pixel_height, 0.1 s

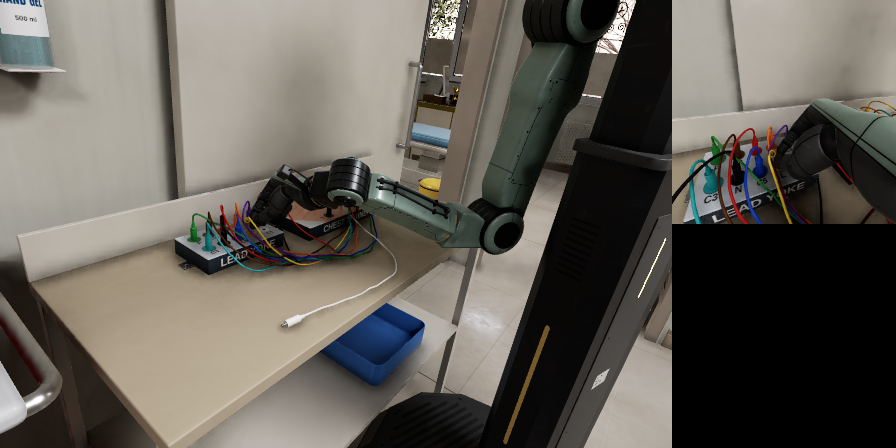R -141 351 800, -62 78 6, -21 -24 95, 0, tips 20 46 148, 22 66 149, 8 53 81, -13 50 72. Base. Camera 424, 4 40 92, 100 -9 0

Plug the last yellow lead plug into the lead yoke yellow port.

R258217074496500499500t500498501i499502501m500500503r500500502 B500500500
